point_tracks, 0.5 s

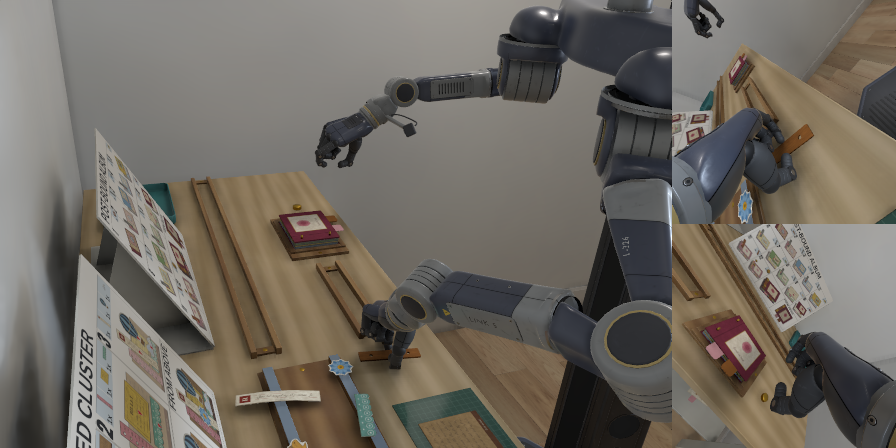R -13 -130 1387, -38 75 54, -79 5 -62, 20, tips 16 23 106, 17 72 107, 6 44 74, -10 40 66, -21 39 59. L 86 224 1006, -19 88 43, 13 45 -88, 8, tips 18 -30 106, 18 -63 108, 7 -44 65, -10 -40 57, -21 -41 52. Base. Camera 639, 4 -90 -44
0: (350.0, 123.6, 1.322)
1: (336.3, 167.1, 1.399)
2: (322.7, 166.9, 1.375)
3: (0.016, 0.023, 0.106)
4: (0.017, 0.072, 0.107)
5: (0.006, 0.044, 0.074)
6: (-0.010, 0.040, 0.066)
7: (-0.021, 0.039, 0.059)
10: (402.7, 296.8, 0.955)
11: (387.9, 361.5, 0.994)
12: (384.4, 350.6, 1.019)
13: (0.018, -0.030, 0.106)
14: (0.018, -0.063, 0.108)
15: (0.007, -0.044, 0.065)
16: (-0.010, -0.040, 0.057)
17: (-0.021, -0.041, 0.052)
base: (0.000, 0.000, 0.000)

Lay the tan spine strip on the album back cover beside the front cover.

0: (349.9, 123.6, 1.322)
1: (336.2, 167.1, 1.399)
2: (322.8, 166.9, 1.375)
4: (0.016, 0.072, 0.107)
7: (-0.021, 0.039, 0.060)
10: (403.8, 284.6, 0.945)
11: (388.2, 348.8, 0.988)
12: (385.6, 341.2, 1.006)
13: (0.017, -0.034, 0.104)
14: (0.019, -0.056, 0.105)
15: (0.007, -0.045, 0.063)
16: (-0.010, -0.043, 0.056)
17: (-0.021, -0.042, 0.050)
